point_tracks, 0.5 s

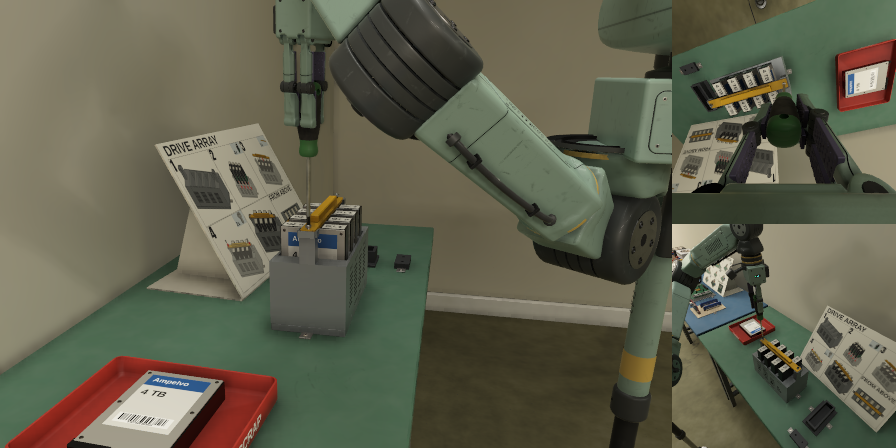R -38 -154 752, -2 95 30, -47 25 -84, 31. Base. Camera 385, 1 -96 -27
0: (308.2, 17.1, 0.716)
1: (316.8, 109.2, 0.774)
2: (297.7, 112.2, 0.731)
base: (0.000, 0.000, 0.000)

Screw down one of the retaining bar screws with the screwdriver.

0: (307.8, 12.6, 0.715)
1: (309.9, 105.9, 0.761)
2: (304.9, 107.2, 0.741)
